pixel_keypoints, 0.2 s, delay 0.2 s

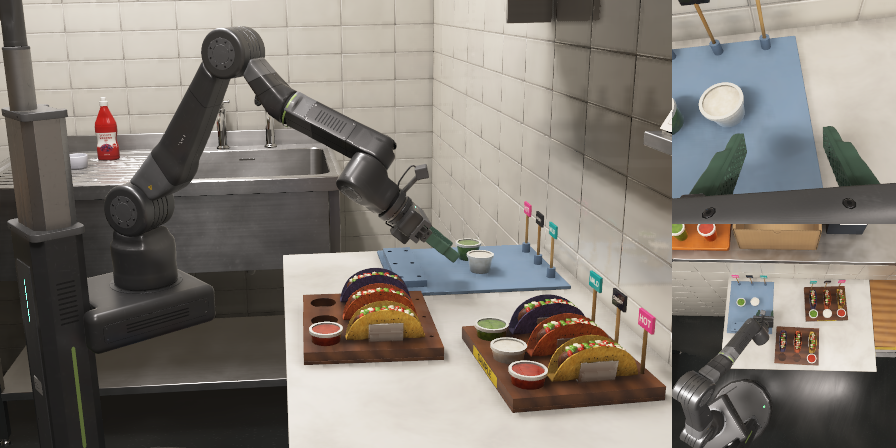R 221 49 1587, 78 60 20, 4 27 -96, 67. Base. Camera 561, -2 -96 -27

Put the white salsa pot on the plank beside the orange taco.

R586476541627520539635539541 B500500500
